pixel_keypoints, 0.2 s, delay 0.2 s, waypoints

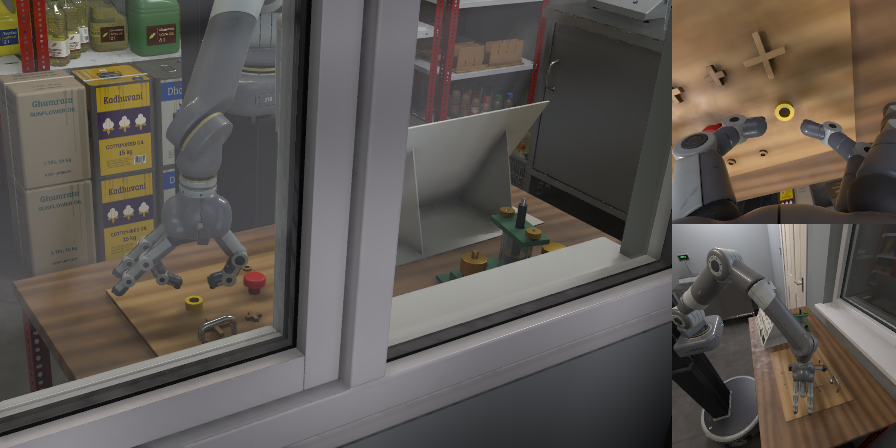R -239 104 1554, -9 90 43, -98 0 -21, 41, tips 0 -33 158, 30 124 157, 0 31 160, -30 125 157. Base. Camera 1641, 6 -90 -43

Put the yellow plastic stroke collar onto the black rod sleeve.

R359497500373591499340592500t500500500i500499501m500500500r500501500 B500500500
